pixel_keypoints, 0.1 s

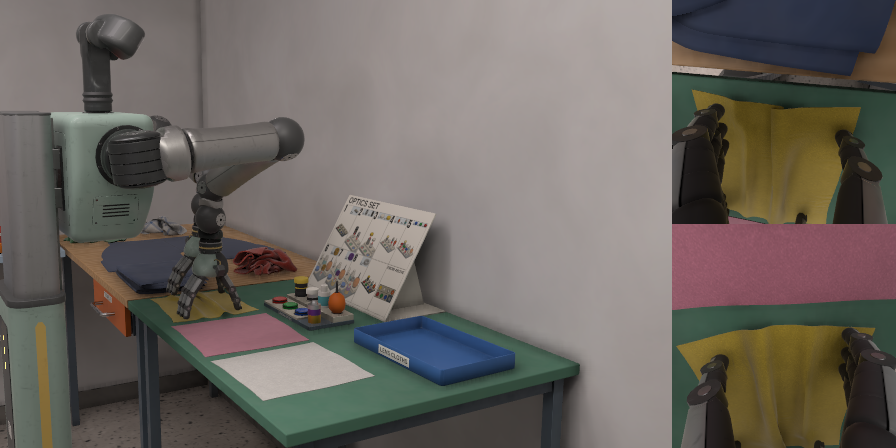R -323 215 1990, -2 99 16, -87 6 -50, 126, tips 0 -75 145, 23 72 147, 0 74 146, -23 74 147. L -387 178 2159, -11 99 11, 86 3 51, 126, tips 0 71 146, 23 -74 146, 0 -74 147, -23 -74 147. Base. Camera 566, 0 -99 -17

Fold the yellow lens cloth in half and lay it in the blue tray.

R378554502402619501349624500t500503501i500501500m500500500r500500500 L370531503389594502340594502t500510496i500500500m500500500r500500500 B500500500
